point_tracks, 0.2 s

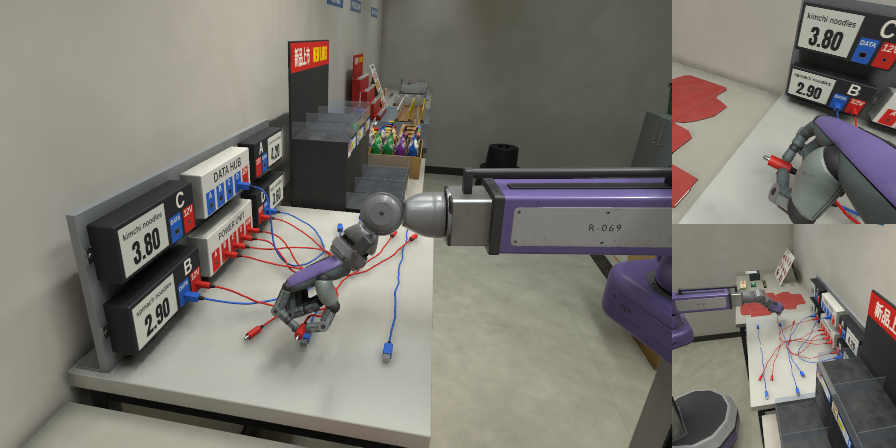R -54 176 718, -8 99 -7, -98 -7 17, 0, tips 18 36 104, 19 59 105, 7 32 72, -8 29 66, -17 31 57. Base. Camera 1354, 2 -92 -39
0: (307.5, 258.3, 0.727)
1: (307.4, 334.7, 0.717)
2: (295.1, 333.3, 0.720)
3: (0.018, 0.036, 0.104)
4: (0.019, 0.059, 0.105)
5: (0.007, 0.032, 0.072)
6: (-0.008, 0.029, 0.066)
7: (-0.017, 0.031, 0.057)
base: (0.000, 0.000, 0.000)

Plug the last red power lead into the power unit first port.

0: (304.6, 238.4, 0.737)
1: (297.7, 313.0, 0.728)
2: (286.5, 310.5, 0.735)
3: (0.018, 0.039, 0.102)
4: (0.020, 0.054, 0.102)
5: (0.007, 0.033, 0.074)
6: (-0.008, 0.029, 0.065)
7: (-0.016, 0.031, 0.060)
